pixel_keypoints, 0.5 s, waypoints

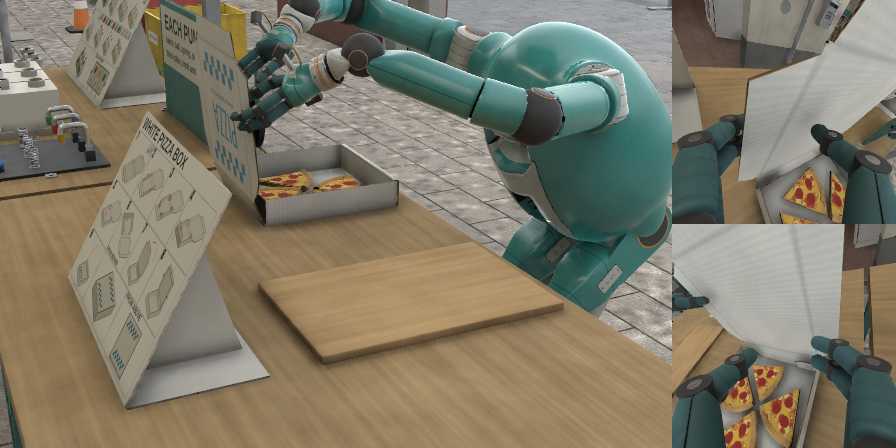R -177 -291 1893, -46 73 -50, -71 4 71, 59, tips 0 -39 145, 12 37 146, -12 37 146. L -157 -202 1633, -86 32 40, 12 -63 77, 59, tips 0 39 146, 12 -37 147, -12 -37 146. Base. Camera 647, 0 -93 -37

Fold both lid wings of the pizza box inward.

R407230522390266515360272513t500500500i500500500m500500500 L468287500415307501406346499t500500500i500500500m500501500 B500500500
